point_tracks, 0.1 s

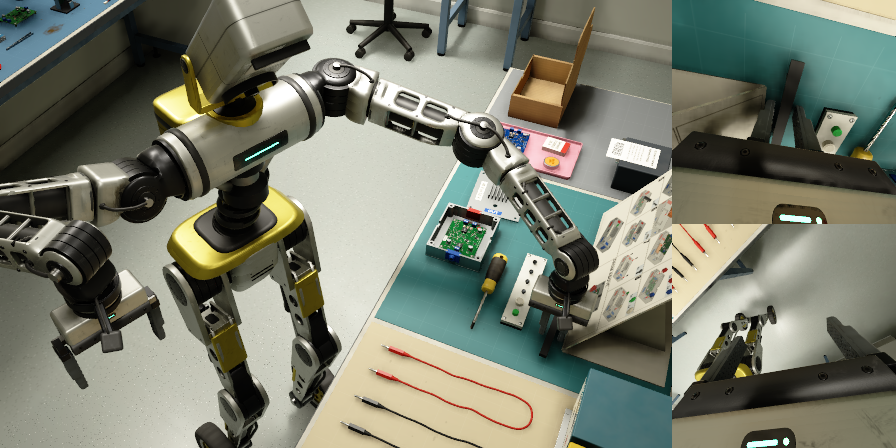R -300 181 966, 2 70 71, -76 48 -45, 110. L 427 211 1370, 3 70 71, -88 -32 35, 26. Base. Camera 2005, -2 -70 -71
0: (96.3, 298.7, 0.881)
1: (159.8, 327.4, 0.995)
2: (76.1, 379.8, 0.937)
10: (564.2, 291.1, 1.284)
11: (540.1, 325.4, 1.378)
12: (563.1, 334.2, 1.362)
base: (0.000, 0.000, 0.000)

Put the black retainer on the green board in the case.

10: (564.3, 291.1, 1.285)
11: (544.4, 327.0, 1.375)
12: (558.8, 332.5, 1.365)
